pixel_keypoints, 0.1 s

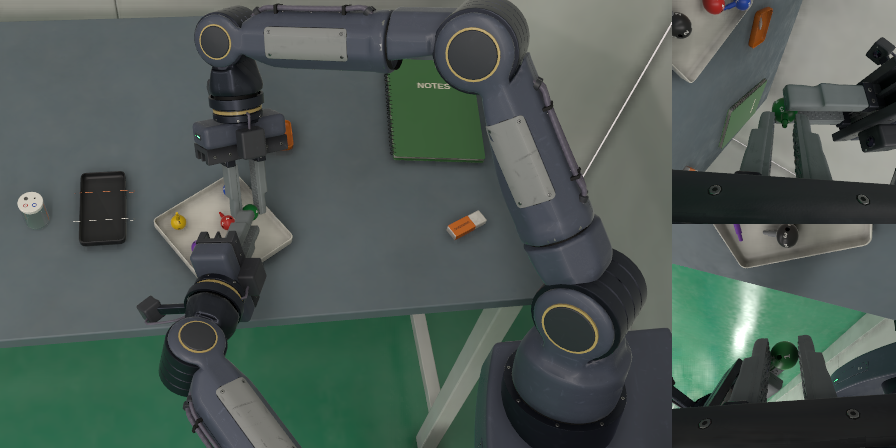R -117 -23 1126, 6 93 36, 87 -23 43, 22. L -115 3 1103, 19 -64 74, -20 -76 -61, 15. Camera 1091, 9 -53 -84

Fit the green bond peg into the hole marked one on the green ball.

R402341500405475504419470496 L384599500407487500414517500
